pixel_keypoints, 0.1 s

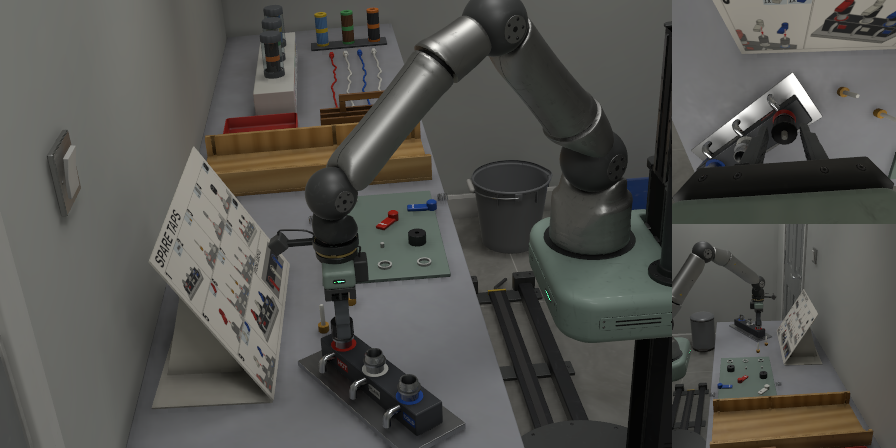R 11 153 1467, 8 88 46, -4 -46 89, 45. Base. Camera 1710, -8 -88 -46

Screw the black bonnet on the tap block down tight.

R500544500516657502497629498 B500500500
